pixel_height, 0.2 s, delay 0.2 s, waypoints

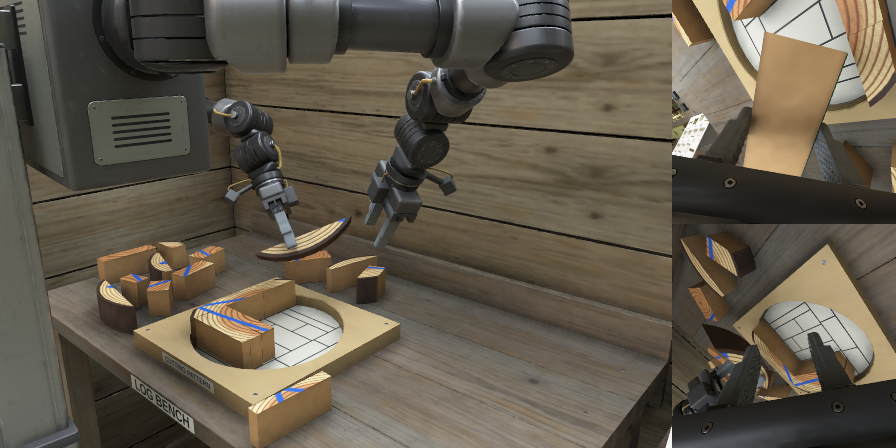R 70 323 1028, -32 86 40, 25 48 -84, 48. L -95 383 1127, 35 83 -44, 0 47 88, 62. Base. Camera 556, 0 29 96, 100 1 0

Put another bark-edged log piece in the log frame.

R349227236529476501500 L303244185471464513490 B500500501
